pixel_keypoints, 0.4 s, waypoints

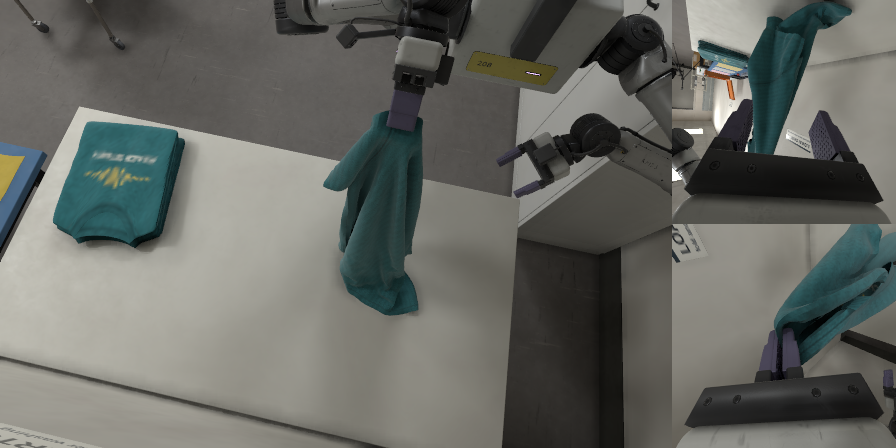R 93 -147 594, -19 92 35, 11 -34 94, 3. L 384 -104 917, -81 44 38, 34 89 -31, 70. Base. Camera 1138, 3 -34 -94

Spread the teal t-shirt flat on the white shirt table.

R586208501564345504564344497 L729386500683455500664403500 B501500500
